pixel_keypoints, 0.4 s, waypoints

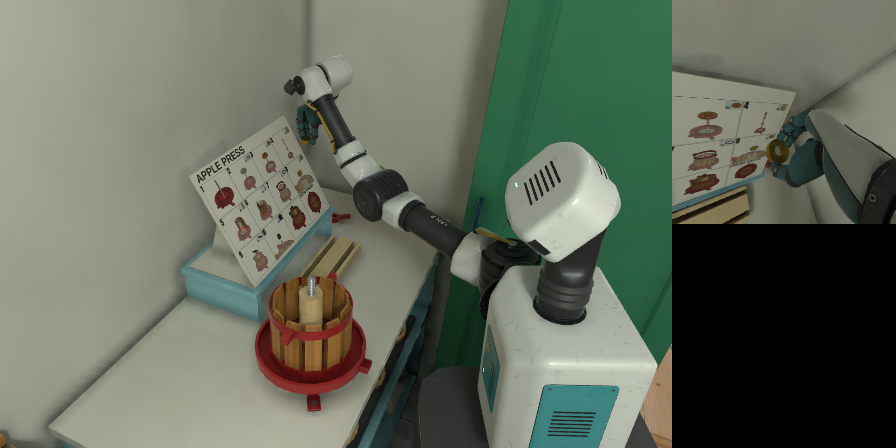R -71 -234 1347, -3 84 54, -44 -50 75, 31, tips 15 24 124, 25 71 125, 6 69 125, -10 40 62, -20 35 57. Base. Camera 1727, 3 -84 -55

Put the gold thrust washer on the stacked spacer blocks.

R472303495474372500469364492t501512497i499495499m500494498r500500500l501500500 B500500500
